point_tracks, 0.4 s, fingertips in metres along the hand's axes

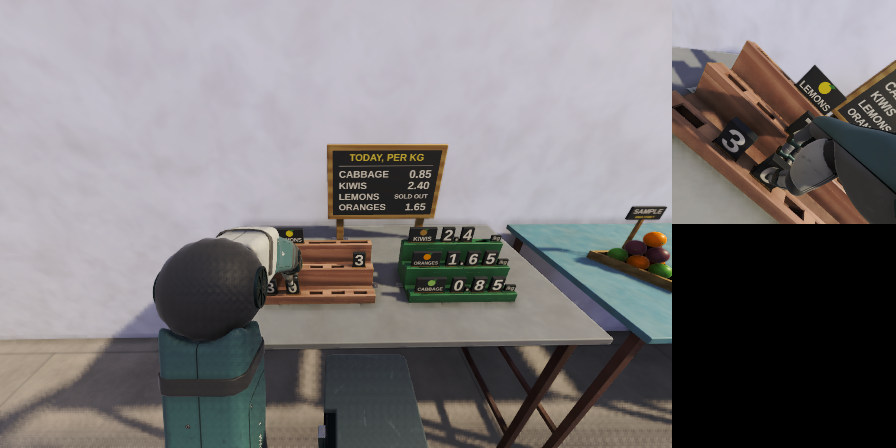R -138 184 825, 1 83 56, -2 -56 83, 6, tips 15 35 124, 24 56 126, 7 57 125. Base. Head -90 28. Camera 630, 0 -88 -47
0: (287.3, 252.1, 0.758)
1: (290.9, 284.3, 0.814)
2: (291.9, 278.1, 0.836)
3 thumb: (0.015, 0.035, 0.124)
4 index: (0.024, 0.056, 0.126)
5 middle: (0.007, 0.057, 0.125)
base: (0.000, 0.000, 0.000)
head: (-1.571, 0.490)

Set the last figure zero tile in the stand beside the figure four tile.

0: (286.0, 238.9, 0.738)
1: (290.0, 271.9, 0.797)
2: (290.8, 267.3, 0.814)
3 thumb: (0.017, 0.051, 0.119)
4 index: (0.022, 0.047, 0.123)
5 middle: (0.006, 0.050, 0.121)
